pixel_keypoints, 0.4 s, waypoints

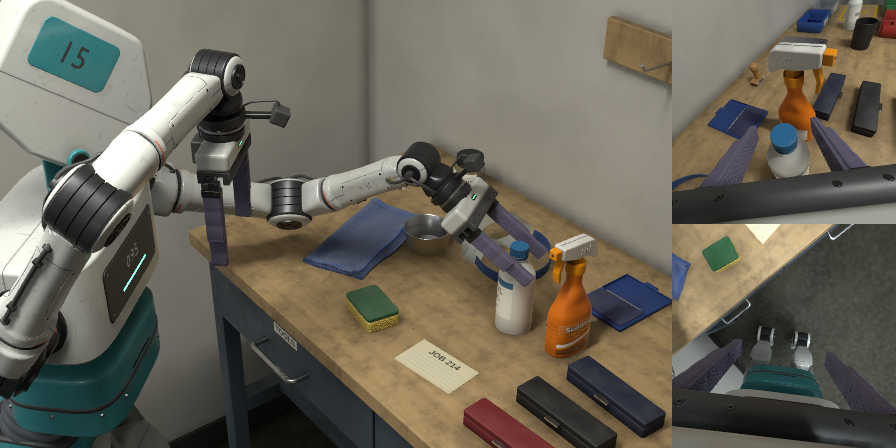R -157 12 1503, 2 85 53, -17 52 -84, 128. L 335 68 1704, 75 66 2, -40 49 -77, 81. Camera 1981, -2 -85 -53

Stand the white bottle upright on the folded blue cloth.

L640495503683589500700538505
